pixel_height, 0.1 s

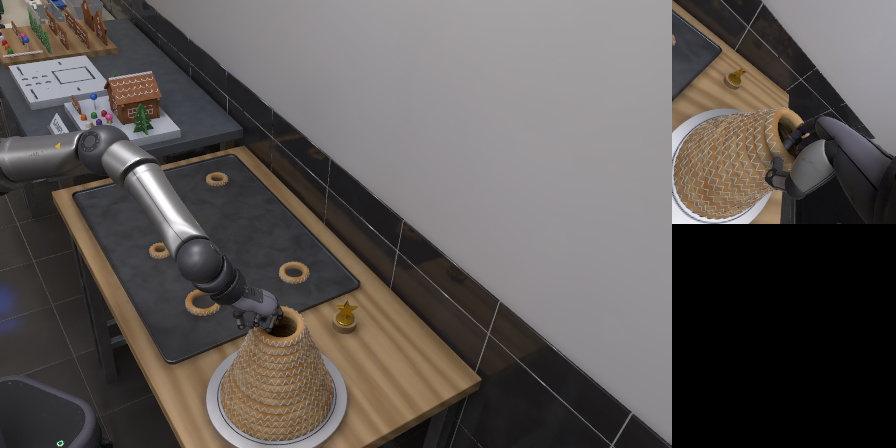R -68 825 775, 0 100 0, 99 0 16, 6, tips 15 25 91, 15 51 92, 5 37 53, -9 36 47. Base. Camera 1022, 5 60 80, 100 -9 0

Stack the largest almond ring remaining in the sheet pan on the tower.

R258324208500500500505t500496500i500503500m500500500r500500500 B500500500
